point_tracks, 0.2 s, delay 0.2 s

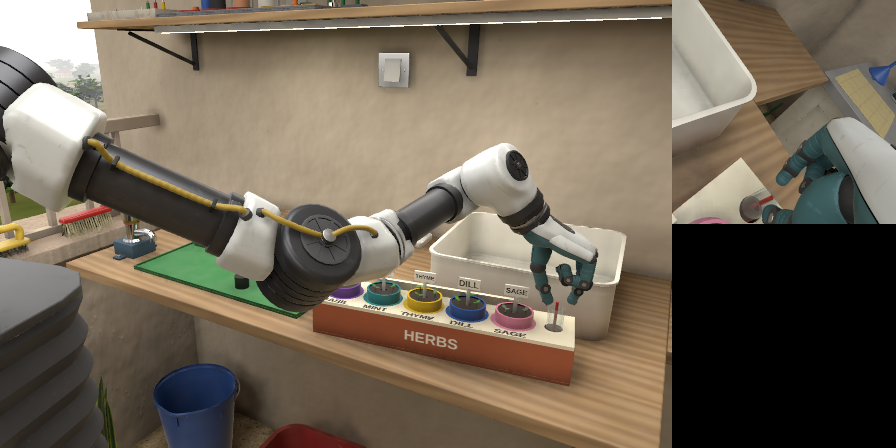R 337 108 805, 6 95 32, 100 -4 -7, 9, tips 15 30 125, 15 65 126, 7 43 72, -10 41 63, -21 39 58. Base. Camera 479, -1 -95 -31
0: (565.3, 219.1, 0.767)
1: (549.1, 295.0, 0.806)
2: (569.1, 294.4, 0.804)
3: (0.015, 0.030, 0.125)
4: (0.015, 0.065, 0.126)
5: (0.007, 0.043, 0.072)
6: (-0.010, 0.041, 0.063)
7: (-0.021, 0.039, 0.058)
base: (0.000, 0.000, 0.000)

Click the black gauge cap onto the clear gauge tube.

0: (560.1, 201.0, 0.764)
1: (544.9, 278.0, 0.803)
2: (561.9, 277.2, 0.802)
3: (0.015, 0.032, 0.124)
4: (0.016, 0.061, 0.125)
5: (0.007, 0.043, 0.074)
6: (-0.010, 0.041, 0.065)
7: (-0.022, 0.039, 0.059)
